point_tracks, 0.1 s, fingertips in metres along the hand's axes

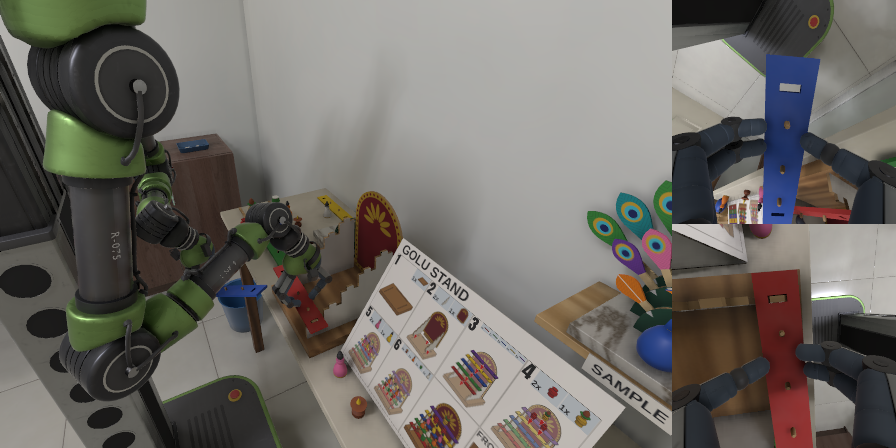R -77 186 844, -1 92 38, -88 18 -44, 28, tips 0 -23 128, 12 19 129, -12 26 132. L -312 173 910, 27 92 30, 42 -39 82, 32, tips 0 24 129, 12 -25 131, -12 -24 130. Base. Camera 666, -1 -86 -51
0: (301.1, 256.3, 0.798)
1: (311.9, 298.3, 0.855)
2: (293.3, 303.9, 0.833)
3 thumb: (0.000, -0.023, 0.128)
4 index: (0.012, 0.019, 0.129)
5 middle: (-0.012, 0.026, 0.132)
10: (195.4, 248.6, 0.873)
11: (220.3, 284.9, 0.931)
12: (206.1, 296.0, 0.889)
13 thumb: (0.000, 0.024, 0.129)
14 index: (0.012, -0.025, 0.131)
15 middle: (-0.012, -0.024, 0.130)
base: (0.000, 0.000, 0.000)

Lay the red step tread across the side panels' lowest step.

0: (300.3, 255.0, 0.802)
1: (308.5, 298.9, 0.851)
2: (295.5, 302.6, 0.836)
3 thumb: (0.000, -0.016, 0.124)
4 index: (0.012, 0.019, 0.128)
5 middle: (-0.012, 0.018, 0.129)
10: (195.2, 248.5, 0.873)
11: (218.3, 286.3, 0.925)
12: (208.1, 294.3, 0.895)
13 thumb: (0.000, 0.018, 0.126)
14 index: (0.012, -0.020, 0.129)
15 middle: (-0.012, -0.019, 0.128)
